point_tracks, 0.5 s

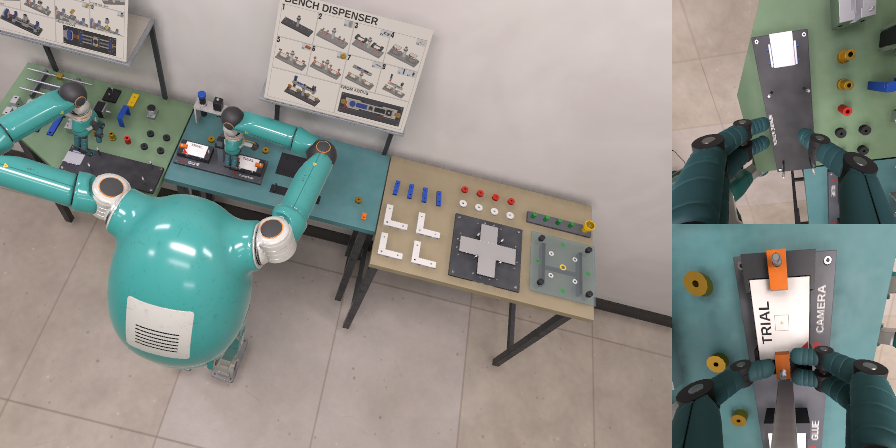R -346 -220 1937, -12 45 88, -21 86 -47, 15, tips 0 -18 129, 12 14 130, -12 14 130. L -757 -248 1758, -13 47 87, 39 -79 48, 30, tips 0 24 146, 12 -23 146, -12 -23 146. Base. Camera 2462, 13 -47 -87
0: (233.2, 138.9, 1.831)
1: (236.2, 155.2, 1.946)
2: (233.2, 163.4, 1.929)
3: (0.000, -0.018, 0.129)
4: (0.012, 0.014, 0.130)
5: (-0.012, 0.014, 0.130)
10: (82.9, 119.5, 1.653)
11: (97.7, 137.9, 1.770)
12: (88.2, 149.5, 1.746)
13: (0.000, 0.024, 0.146)
14: (0.012, -0.023, 0.146)
15: (-0.012, -0.023, 0.146)
base: (0.000, 0.000, 0.000)

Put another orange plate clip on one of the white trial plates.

0: (233.7, 137.6, 1.825)
1: (236.9, 153.3, 1.940)
2: (233.5, 163.0, 1.921)
3: (0.000, -0.020, 0.130)
4: (0.012, 0.017, 0.131)
5: (-0.012, 0.019, 0.131)
10: (83.0, 119.5, 1.653)
11: (97.7, 138.0, 1.770)
12: (88.3, 149.5, 1.746)
